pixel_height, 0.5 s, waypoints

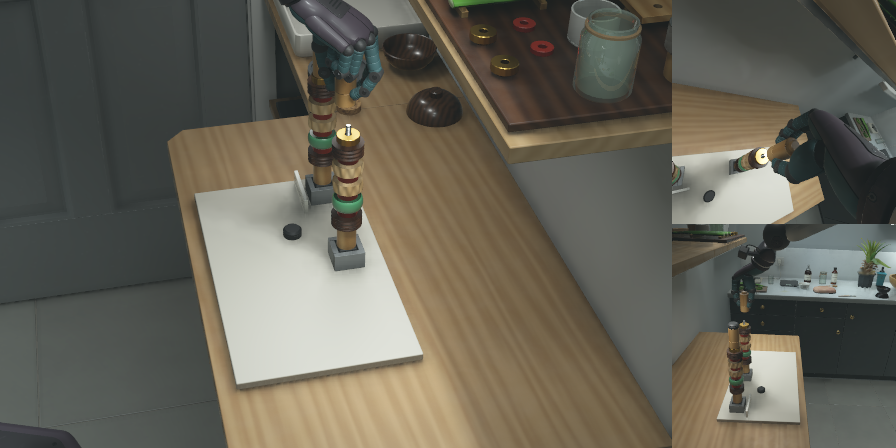R 19 752 1249, 0 100 0, 93 0 -36, 20, tips 15 27 124, 24 63 126, 7 63 125, -10 43 56, -22 42 51. Base. Camera 1061, 0 62 79, 100 -1 0

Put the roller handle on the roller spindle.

R348083310500404501485t501518495i499490497m499491496r500499500l501500500 B500500500
